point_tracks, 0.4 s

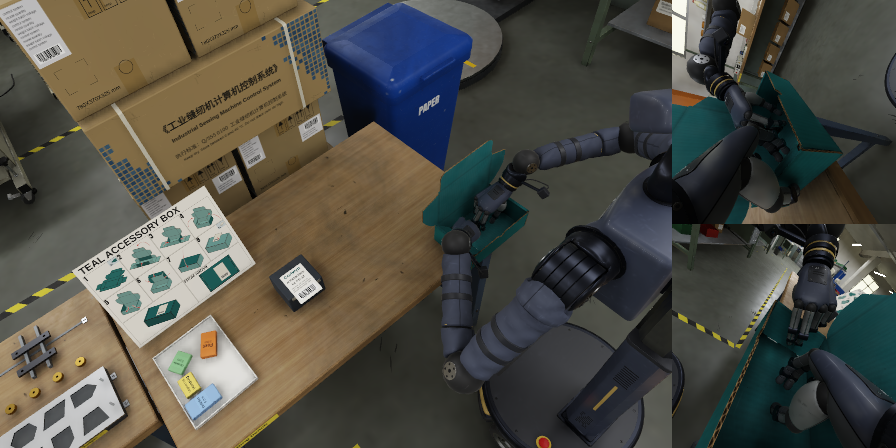R 469 -3 1473, 5 63 77, -88 39 -27, 26, tips 15 26 124, 24 67 125, 6 67 125, -10 40 66, -22 39 60. L 365 57 1414, -15 28 95, -76 58 -29, 42, tips 15 -20 124, 24 -79 126, 6 -74 125, -10 -40 66, -21 -39 60. Base. Camera 2047, -14 -60 -79
0: (494.1, 195.9, 1.380)
1: (491.7, 219.1, 1.479)
2: (480.1, 224.9, 1.467)
3: (0.015, 0.026, 0.124)
4: (0.024, 0.067, 0.125)
5: (0.006, 0.067, 0.125)
6: (-0.010, 0.040, 0.066)
7: (-0.022, 0.039, 0.060)
10: (474.4, 231.5, 1.300)
11: (450.2, 248.5, 1.405)
12: (464.4, 236.1, 1.423)
13: (0.015, -0.020, 0.124)
14: (0.024, -0.079, 0.126)
15: (0.006, -0.074, 0.125)
16: (-0.010, -0.040, 0.066)
17: (-0.021, -0.039, 0.060)
base: (0.000, 0.000, 0.000)

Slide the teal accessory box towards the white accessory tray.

0: (493.9, 198.0, 1.390)
1: (492.0, 220.9, 1.489)
2: (479.4, 227.1, 1.476)
3: (0.014, 0.023, 0.125)
5: (0.006, 0.067, 0.126)
7: (-0.021, 0.039, 0.060)
10: (473.0, 231.8, 1.302)
11: (451.7, 246.4, 1.410)
12: (460.5, 238.8, 1.422)
13: (0.016, -0.035, 0.121)
14: (0.023, -0.070, 0.124)
15: (0.006, -0.066, 0.123)
16: (-0.010, -0.040, 0.064)
17: (-0.021, -0.039, 0.058)
